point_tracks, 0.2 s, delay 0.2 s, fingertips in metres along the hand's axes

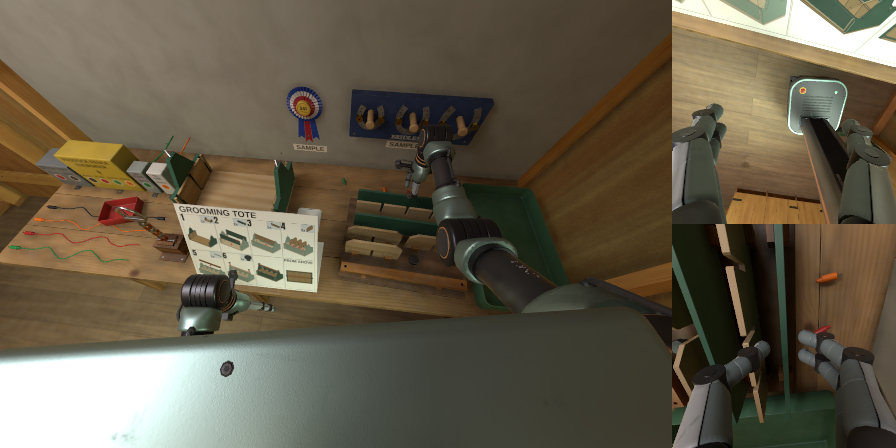R 272 -126 833, 1 46 89, 16 -87 46, 31, tips 0 -24 145, 12 24 147, -12 24 147. L -267 256 676, 0 50 87, 100 -5 3, 126, tips 0 75 145, 12 -74 147, -12 -74 147. Base. Camera 807, 0 -50 -87
0: (420.2, 166.0, 0.727)
1: (409.5, 194.3, 0.821)
2: (409.6, 183.0, 0.845)
3 thumb: (0.000, -0.024, 0.145)
4 index: (0.012, 0.024, 0.147)
5 middle: (-0.012, 0.024, 0.147)
10: (228.5, 301.2, 0.572)
11: (269.6, 307.8, 0.678)
12: (219.7, 311.0, 0.673)
13 thumb: (0.000, 0.075, 0.145)
14 index: (0.012, -0.074, 0.147)
15 middle: (-0.012, -0.074, 0.147)
base: (0.000, 0.000, 0.000)

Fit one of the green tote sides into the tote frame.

0: (420.4, 167.5, 0.731)
1: (409.7, 194.7, 0.828)
2: (409.8, 184.9, 0.848)
3 thumb: (0.000, -0.019, 0.145)
4 index: (0.012, 0.019, 0.147)
5 middle: (-0.012, 0.019, 0.147)
10: (228.8, 301.7, 0.570)
11: (270.0, 308.2, 0.677)
12: (219.9, 311.5, 0.672)
